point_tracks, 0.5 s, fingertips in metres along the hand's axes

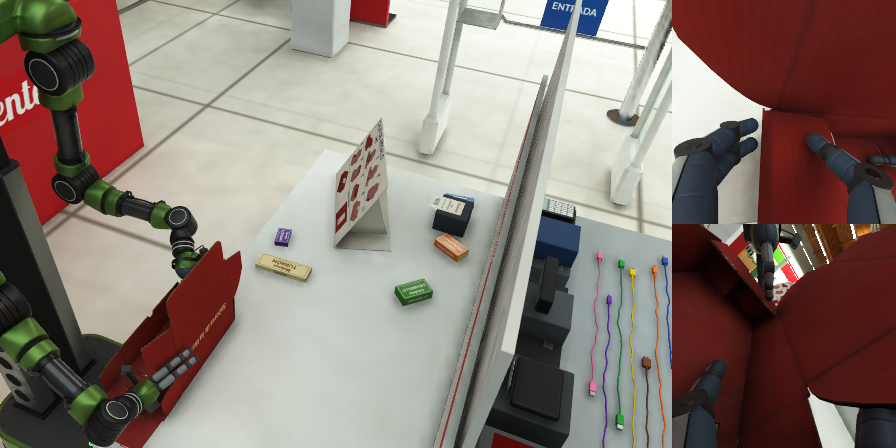R -382 347 1392, 62 -48 62, 47 -42 -78, 126, tips 0 -73 146, 12 77 145, -12 74 147. L -331 201 1542, 62 79 6, -47 42 -78, 53, tips 0 34 145, 12 -36 147, -12 -36 147. Base. Camera 1261, 6 -76 -65
0: (140.8, 395.0, 1.317)
1: (173.9, 368.9, 1.449)
2: (188.8, 355.7, 1.335)
3 thumb: (0.000, -0.073, 0.146)
4 index: (0.012, 0.077, 0.145)
5 middle: (-0.012, 0.074, 0.147)
10: (187.2, 262.1, 1.536)
11: (206.1, 303.2, 1.514)
12: (223.0, 289.4, 1.570)
13 thumb: (0.000, 0.034, 0.145)
14 index: (0.012, -0.036, 0.147)
15 middle: (-0.012, -0.036, 0.147)
base: (0.000, 0.000, 0.000)

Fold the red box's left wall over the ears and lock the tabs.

0: (140.8, 396.4, 1.320)
1: (174.3, 371.8, 1.452)
2: (188.8, 357.1, 1.340)
3 thumb: (0.000, -0.093, 0.136)
4 index: (0.012, 0.072, 0.147)
5 middle: (-0.012, 0.073, 0.147)
10: (187.9, 262.3, 1.537)
11: (206.8, 303.5, 1.515)
12: (224.0, 289.2, 1.573)
13 thumb: (0.000, 0.036, 0.145)
